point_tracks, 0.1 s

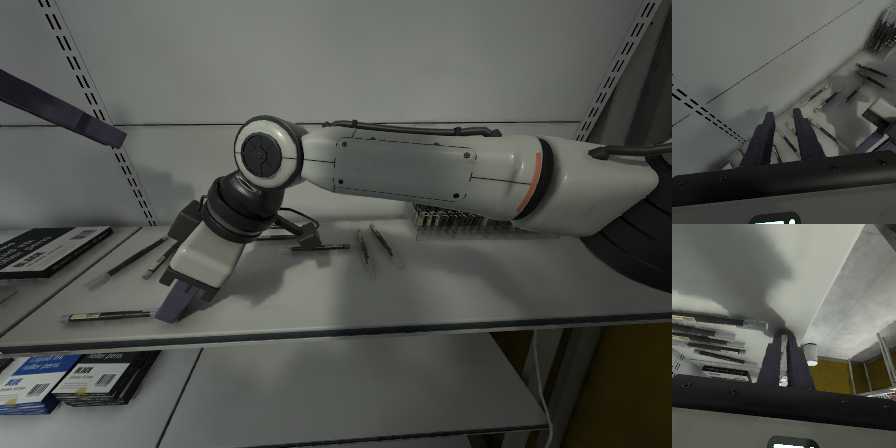R -219 111 302, -64 68 35, 8 51 -86, 9. L -318 -123 309, 39 25 89, 86 26 -44, 30. Base. Head 13 31. Camera 1367, 0 -86 -51
0: (212.2, 248.3, 0.259)
1: (177.8, 296.7, 0.314)
2: (165.9, 314.8, 0.289)
10: (-67.6, 54.1, 0.203)
11: (112.0, 135.6, 0.298)
12: (97.6, 132.4, 0.321)
base: (0.000, 0.000, 0.000)
head: (0.230, 0.540)

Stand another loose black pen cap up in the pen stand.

0: (209.7, 231.9, 0.249)
1: (173.0, 288.4, 0.300)
2: (164.9, 300.9, 0.282)
10: (-67.2, 54.2, 0.203)
11: (112.1, 135.5, 0.299)
12: (97.8, 132.4, 0.321)
